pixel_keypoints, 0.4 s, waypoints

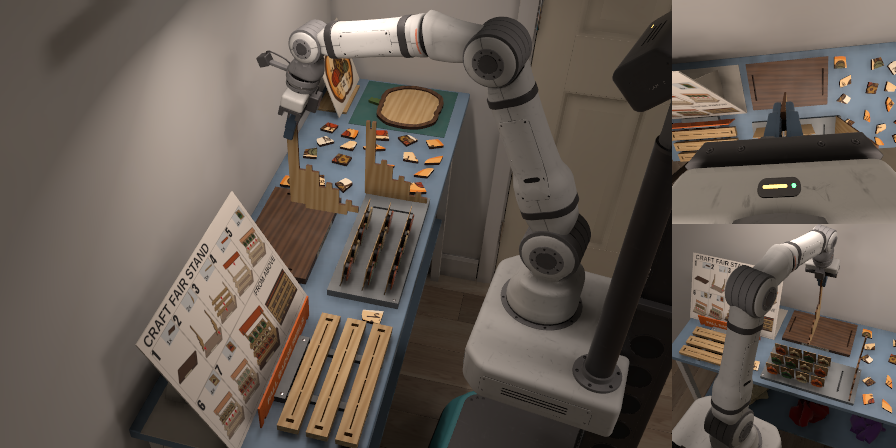R -97 -197 1642, -22 69 69, 27 -63 73, 6. Camera 2010, -1 -76 -65

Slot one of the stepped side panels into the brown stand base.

R414347484404418486407410483
